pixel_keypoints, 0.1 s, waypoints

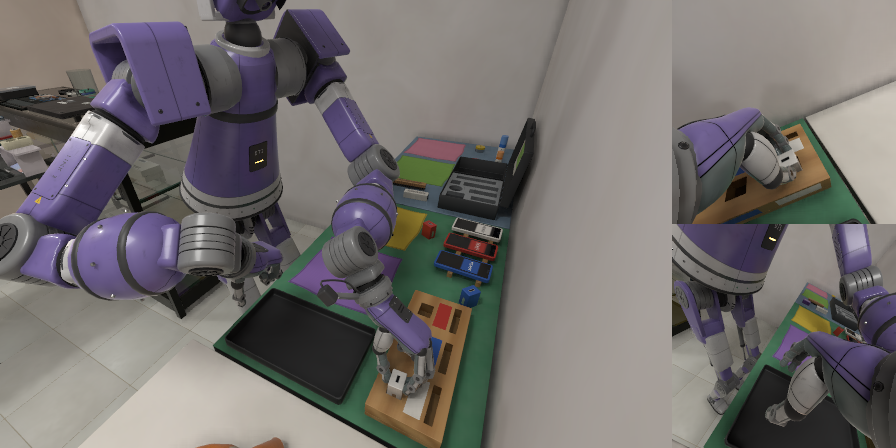R -155 121 610, -13 78 62, 47 -50 73, 64, tips 15 8 124, 24 86 126, 6 87 125, -10 41 66. L 102 252 512, -4 95 31, -90 -17 41, 18, tips 16 -29 124, 23 -62 125, 5 -62 125, -10 -43 56. Base. Camera 1351, -2 -83 -55

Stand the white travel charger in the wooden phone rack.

R417523501404615495434571503t500500500i500500500m500500500r500500500 L569634499554726494569734505t501493498i500504499m500503499r500501500 B499500500
